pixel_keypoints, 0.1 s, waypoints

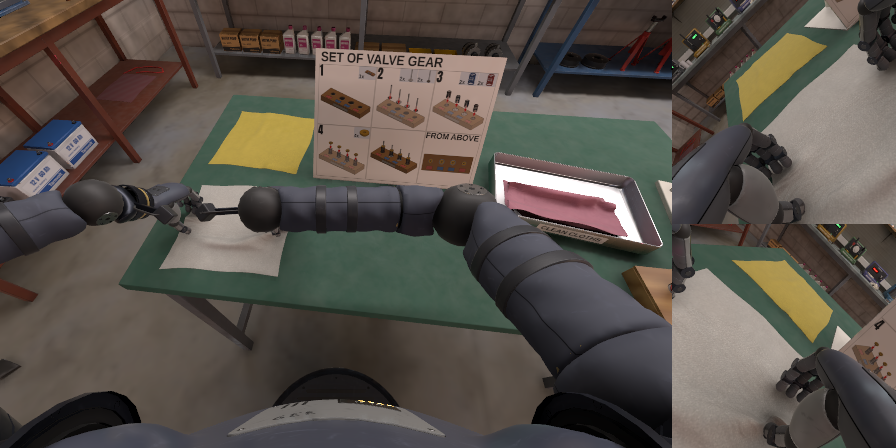R -138 -7 645, -1 53 85, -7 -84 53, 37, tips 15 18 125, 21 70 126, 4 71 125, -12 71 122, -28 73 109. L -341 -12 649, 1 54 84, -24 82 -52, 38, tips 15 -18 125, 21 -70 125, 4 -71 125, -12 -71 122, -28 -73 109. Base. Head 0 55. Camera 540, 0 -58 -82

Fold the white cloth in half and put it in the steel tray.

R432445512442505516443483504t501506500i500500500m500500500r500499500l500500500 L332440511354500516362479503t500490499i500500500m500500500r500501500l500500500 B500500500 E501500
